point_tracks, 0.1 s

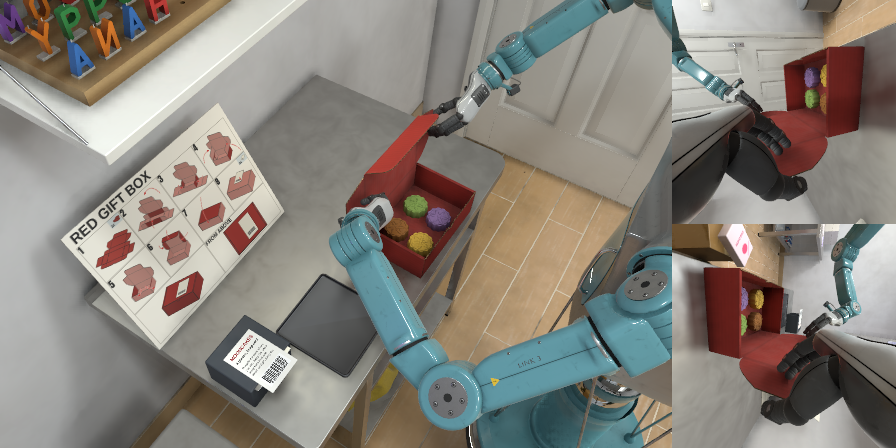R 222 -231 1363, -73 23 65, -28 76 -59, 44, tips 15 18 124, 21 77 126, 4 76 125. L 39 -20 1206, -43 -8 90, -81 47 -35, 44, tips 15 -17 124, 21 -76 125, 4 -76 125. Base. Camera 1116, 0 -60 -80
0: (480.9, 101.2, 1.285)
1: (436.5, 111.2, 1.382)
2: (431.2, 129.9, 1.344)
3: (0.015, 0.018, 0.124)
4: (0.021, 0.077, 0.126)
5: (0.004, 0.076, 0.125)
10: (385.2, 217.1, 1.098)
11: (341.7, 220.4, 1.195)
12: (367.5, 205.5, 1.217)
13: (0.015, -0.017, 0.124)
14: (0.021, -0.076, 0.125)
15: (0.004, -0.076, 0.125)
base: (0.000, 0.000, 0.000)

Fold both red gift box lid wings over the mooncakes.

0: (478.4, 97.4, 1.292)
1: (431.8, 112.0, 1.382)
2: (430.9, 131.3, 1.342)
10: (378.6, 216.5, 1.098)
11: (340.5, 214.7, 1.202)
12: (368.8, 203.3, 1.219)
13: (0.015, -0.017, 0.125)
14: (0.021, -0.076, 0.126)
